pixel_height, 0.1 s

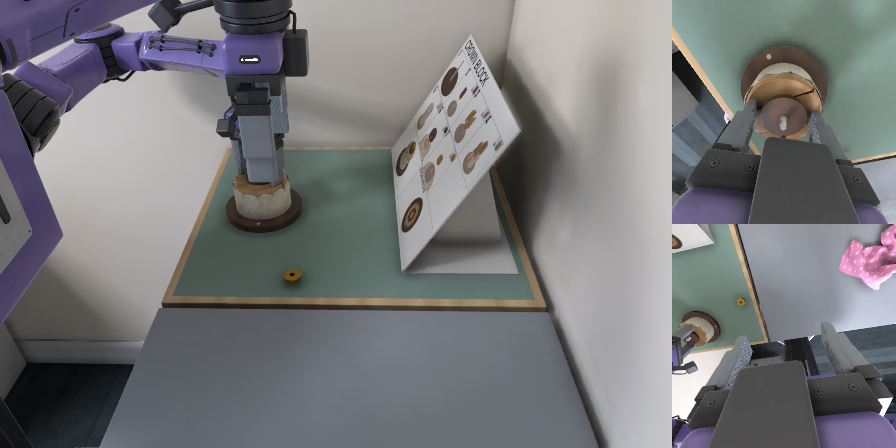R -78 271 512, 0 100 0, -3 0 -100, 94. L -158 527 888, 0 100 0, 84 0 -54, 70. Base. Camera 614, -2 59 81, 100 3 0

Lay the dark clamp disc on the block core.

R269143343 L258164102 B500500500
